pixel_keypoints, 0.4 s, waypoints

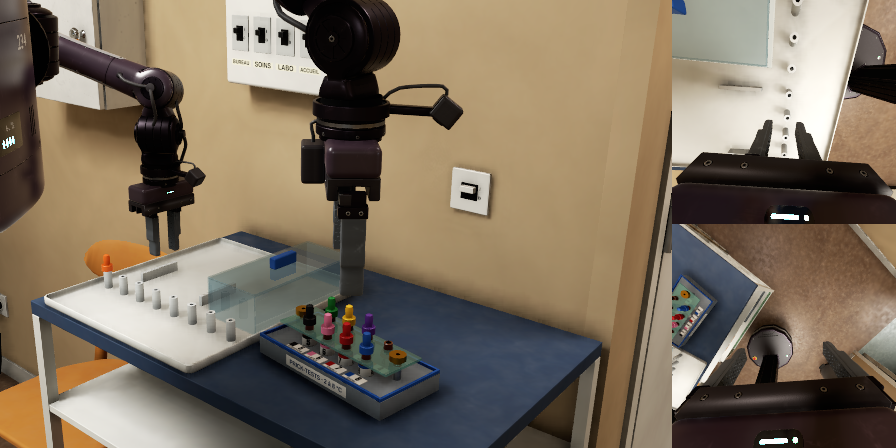R 11 32 747, -2 95 31, 5 31 -95, 110. L -313 40 1418, -2 95 31, -64 22 -73, 32. Base. Camera 620, 2 -95 -31

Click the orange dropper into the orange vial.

R513366500 L269435569262529568285519567 B500500500
